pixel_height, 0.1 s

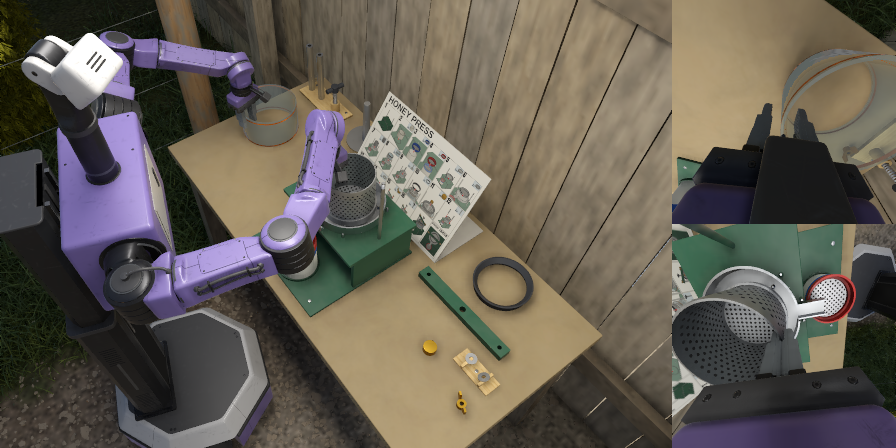R -36 1126 948, 1 100 1, -82 1 -58, 5. L -301 1292 1372, 0 100 0, 64 0 77, 34. Base. Camera 1394, -1 80 59, 100 1 0

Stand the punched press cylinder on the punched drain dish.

R327186268500500499517 L247119102500500500466 B500500500
